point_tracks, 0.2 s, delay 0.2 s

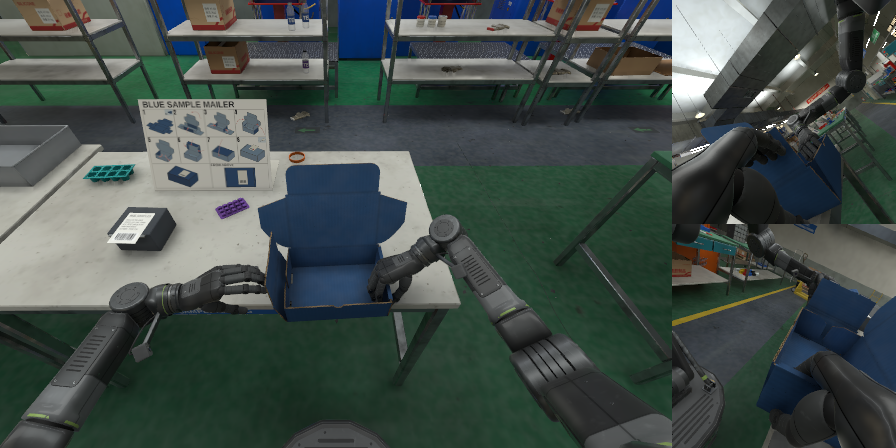R 121 190 687, -17 86 48, -98 -7 -21, 8, tips 17 35 123, 21 57 125, 4 60 125, -12 58 121, -28 61 109. L -186 165 615, 77 30 57, -60 64 48, 82, tips 15 1 125, 21 -95 126, 4 -97 126, -12 -98 121, -28 -98 105. Base. Head 0 46. Camera 1447, 0 -69 -72
0: (397.5, 261.4, 0.630)
1: (389.5, 300.5, 0.690)
2: (378.7, 300.3, 0.684)
3: (0.017, 0.035, 0.123)
4: (0.021, 0.057, 0.125)
5: (0.004, 0.060, 0.125)
6: (-0.012, 0.058, 0.121)
7: (-0.028, 0.061, 0.109)
10: (192.5, 289.4, 0.547)
11: (240.0, 309.8, 0.639)
12: (261.3, 286.0, 0.590)
13: (0.015, 0.001, 0.125)
14: (0.021, -0.095, 0.126)
15: (0.004, -0.097, 0.126)
16: (-0.012, -0.098, 0.121)
17: (-0.028, -0.098, 0.105)
base: (0.000, 0.000, 0.000)
head: (-0.001, 0.803)

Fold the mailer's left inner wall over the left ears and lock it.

0: (395.9, 265.1, 0.645)
1: (388.2, 305.7, 0.696)
2: (380.4, 305.5, 0.693)
3: (0.016, 0.039, 0.122)
4: (0.021, 0.056, 0.125)
7: (-0.027, 0.061, 0.109)
10: (226.8, 280.9, 0.568)
11: (268.3, 305.2, 0.653)
12: (290.6, 286.0, 0.600)
13: (0.015, -0.005, 0.126)
14: (0.021, -0.092, 0.127)
15: (0.004, -0.095, 0.126)
16: (-0.012, -0.095, 0.121)
17: (-0.028, -0.097, 0.107)
